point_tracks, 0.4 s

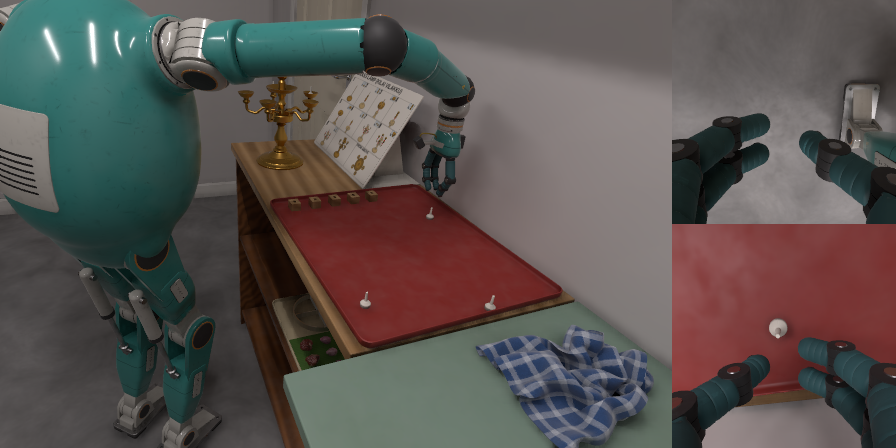R 250 -91 1063, -8 87 49, -31 -49 82, 19, tips 0 -18 145, 12 18 147, -12 17 147. L -769 155 1442, -8 87 49, 90 28 -34, 20, tips 0 19 146, 12 -18 147, -12 -18 147. Base. Camera 1314, 8 -88 -48
0: (445.6, 139.8, 1.005)
1: (439.5, 189.7, 1.047)
2: (431.6, 183.2, 1.079)
3: (0.000, -0.018, 0.145)
4: (0.012, 0.018, 0.147)
5: (-0.012, 0.017, 0.147)
10: (100.3, 238.7, 1.384)
11: (111.1, 270.9, 1.436)
12: (102.7, 267.2, 1.449)
13: (0.000, 0.019, 0.146)
14: (0.012, -0.018, 0.147)
15: (-0.012, -0.018, 0.147)
base: (0.000, 0.000, 0.000)

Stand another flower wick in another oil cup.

0: (445.1, 148.0, 1.010)
1: (439.5, 197.2, 1.053)
2: (431.7, 190.5, 1.084)
3: (0.000, -0.019, 0.145)
4: (0.012, 0.017, 0.147)
5: (-0.012, 0.017, 0.146)
10: (100.3, 238.7, 1.384)
11: (111.2, 270.9, 1.436)
12: (102.7, 267.2, 1.450)
13: (0.000, 0.019, 0.145)
